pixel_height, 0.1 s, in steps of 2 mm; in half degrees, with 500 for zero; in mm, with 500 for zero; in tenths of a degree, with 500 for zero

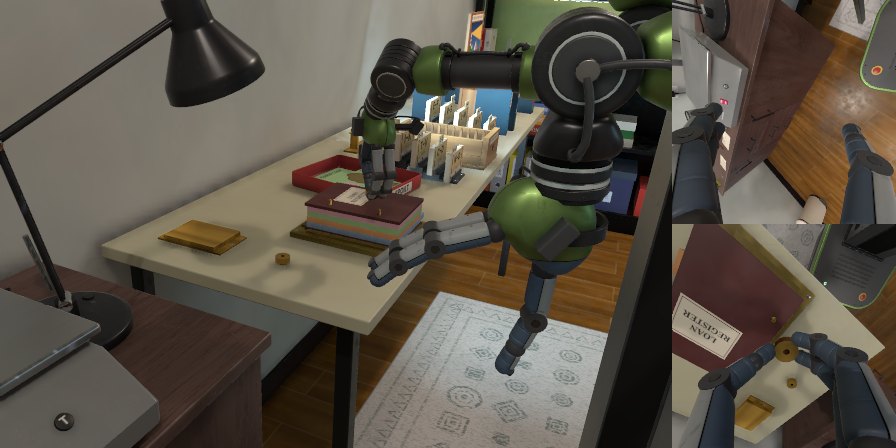R 81 355 1018, 0 100 0, 31 0 -95, 17, tips 0 -17 144, 12 16 146, -12 18 146. L 109 273 448, -59 81 6, 81 59 -6, 126, tips 0 75 145, 12 -74 147, -12 -74 147. Base. Camera 1286, 1 39 92, 100 -3 0

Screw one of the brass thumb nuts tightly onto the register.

R378186465499508500486t500509497i500493498m500491497 L447313507 B500500500
